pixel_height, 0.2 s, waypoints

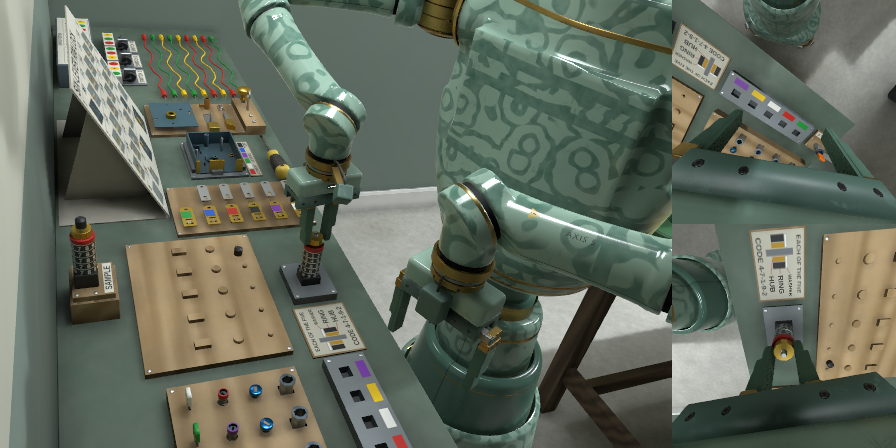R 54 587 826, 0 100 1, -87 0 -50, 27. L 203 543 547, 0 100 0, 69 0 -72, 110. Base. Camera 688, 8 56 82, 99 -15 0

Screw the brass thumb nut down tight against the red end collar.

R315232102499610501473 L432349145500499500500 B500500500
